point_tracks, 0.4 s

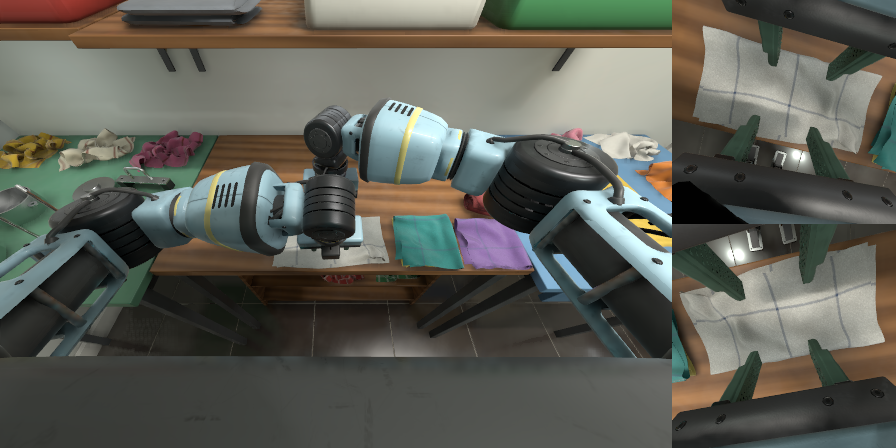R -11 -21 546, 0 67 74, -100 3 -3, 61. L -13 47 494, -2 32 95, 100 -4 3, 61. Base. Head 0 54. Camera 1267, 0 -58 -81
0: (329.5, 173.4, 0.457)
1: (347.1, 213.9, 0.547)
2: (313.9, 214.9, 0.545)
10: (328.8, 228.0, 0.381)
11: (347.4, 243.5, 0.496)
12: (310.8, 245.0, 0.493)
base: (0.000, 0.000, 0.000)
head: (0.002, 0.949)

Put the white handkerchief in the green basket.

0: (328.4, 173.6, 0.458)
1: (346.2, 214.0, 0.548)
2: (313.1, 215.5, 0.545)
10: (329.8, 228.1, 0.381)
11: (347.9, 243.2, 0.497)
12: (311.5, 245.5, 0.493)
head: (0.001, 0.948)
